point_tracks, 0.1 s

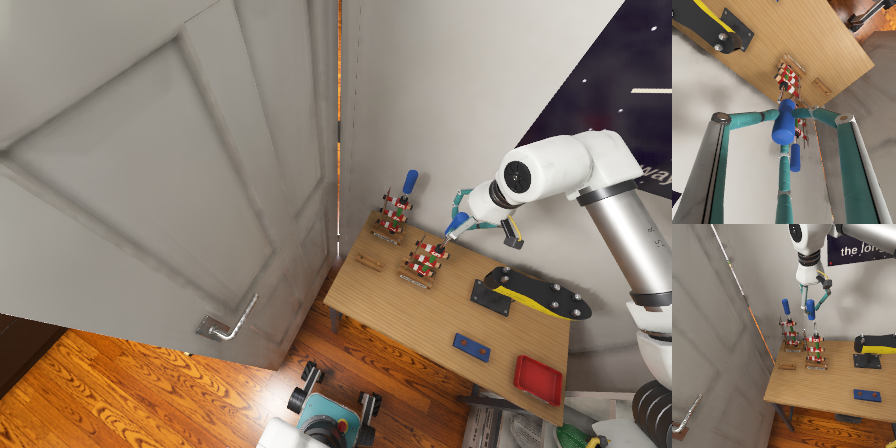R 300 4 658, 5 27 96, -96 -26 12, 24, tips 0 -15 198, 15 10 199, -18 12 199. Base. Camera 985, 0 -51 -86
0: (481.6, 208.5, 0.543)
1: (467.4, 226.9, 0.656)
2: (449.1, 222.2, 0.661)
3: (0.000, -0.015, 0.198)
4: (0.015, 0.010, 0.199)
5: (-0.018, 0.012, 0.199)
base: (0.000, 0.000, 0.000)

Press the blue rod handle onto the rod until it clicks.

0: (483.3, 206.3, 0.563)
1: (471.0, 224.6, 0.675)
2: (450.0, 219.1, 0.682)
3: (0.000, 0.015, 0.185)
4: (-0.023, -0.012, 0.178)
5: (0.022, -0.015, 0.177)
